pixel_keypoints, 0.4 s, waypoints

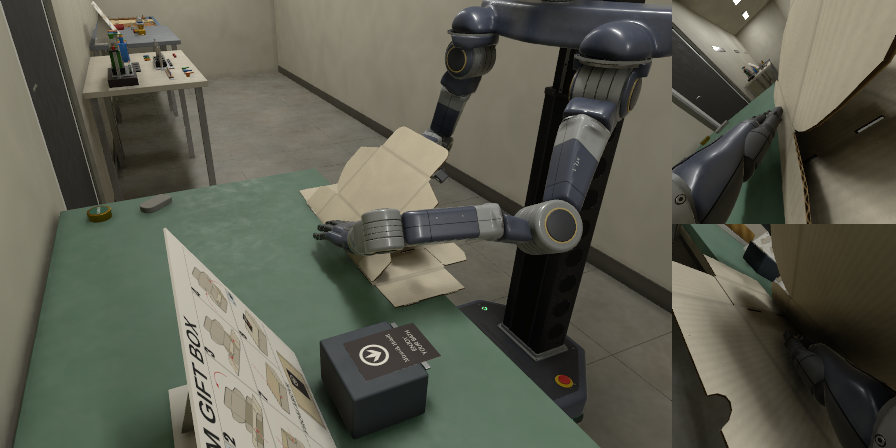R 108 37 1164, -14 96 26, -56 13 -81, 30, tips 56 104 74, 27 143 97, 5 155 100, -18 145 98, -40 123 85. L 32 82 1022, -7 71 70, 39 66 -64, 28, tips 54 -105 73, 27 -144 97, 5 -153 102, -18 -145 98, -39 -119 90. Base. Camera 1328, -2 -88 -48

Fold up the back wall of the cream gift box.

R550455503547524503540529515t500500501i499493506m499493507r501493508l500500500 L504505467501577474489547475t511505502i499500500m500500500r500500500l499496495 B500500500
